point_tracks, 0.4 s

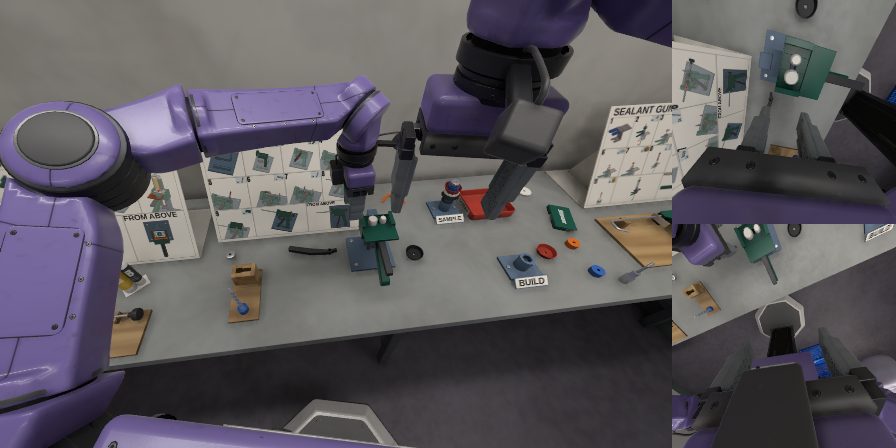R 122 -26 291, 0 65 76, 100 7 -6, 94. L 37 -38 551, 1 64 76, 18 75 -64, 39. Base. Camera 607, 0 -65 -76
0: (492.9, 88.4, 0.200)
1: (392.2, 196.2, 0.295)
2: (495.4, 203.1, 0.288)
10: (355.0, 158.1, 0.460)
11: (355.3, 215.3, 0.533)
12: (349.3, 195.7, 0.570)
base: (0.000, 0.000, 0.000)

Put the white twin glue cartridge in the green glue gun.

0: (491.2, 88.1, 0.200)
1: (391.2, 196.1, 0.295)
2: (494.4, 202.8, 0.288)
10: (281.4, 169.2, 0.455)
11: (293.7, 225.6, 0.528)
12: (287.7, 204.9, 0.566)
